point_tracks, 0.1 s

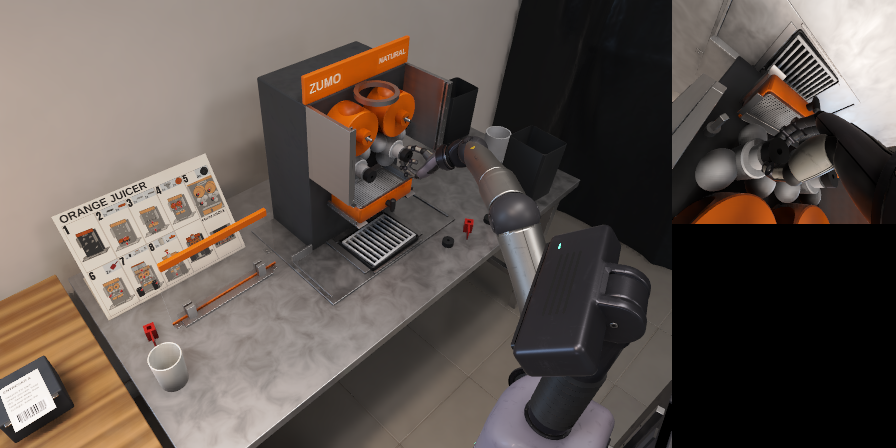R 191 -181 1315, -66 -50 56, -28 85 44, 29, tips 13 17 104, 20 59 105, 5 58 105, -9 34 54. Base. Camera 1775, 0 -74 -68
0: (441.2, 175.6, 1.249)
1: (409.3, 147.2, 1.305)
2: (403.1, 163.9, 1.326)
3: (0.013, 0.017, 0.104)
4: (0.020, 0.059, 0.105)
5: (0.005, 0.058, 0.105)
6: (-0.009, 0.034, 0.054)
base: (0.000, 0.000, 0.000)

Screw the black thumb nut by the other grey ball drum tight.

0: (441.2, 176.0, 1.249)
1: (408.7, 150.3, 1.309)
2: (403.6, 161.4, 1.321)
3: (0.015, 0.043, 0.096)
4: (0.018, 0.046, 0.101)
5: (0.004, 0.046, 0.101)
6: (-0.009, 0.034, 0.053)
